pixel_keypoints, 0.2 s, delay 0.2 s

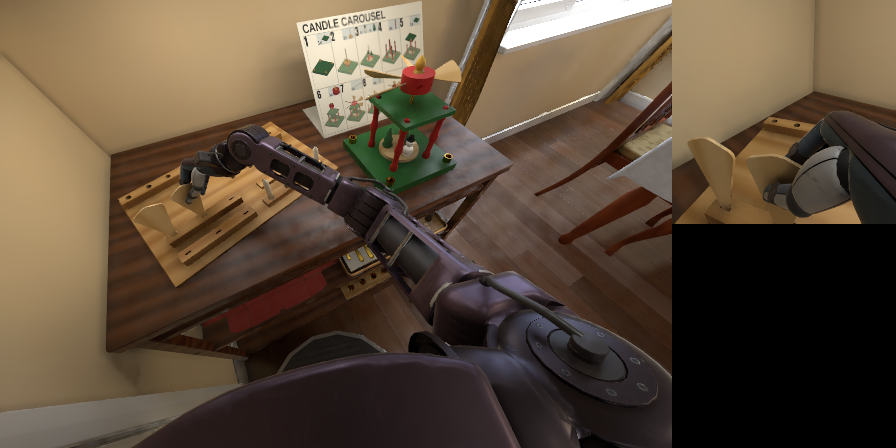R -326 -60 498, -49 81 32, -77 -58 28, 1, tips 13 30 105, 18 42 105, 3 45 105, -11 40 103, -23 41 92. Base. Camera 484, 0 -54 -84

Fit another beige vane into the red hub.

R360362445345445451341441448t500510498i500498499m500499500r501498499l500498499
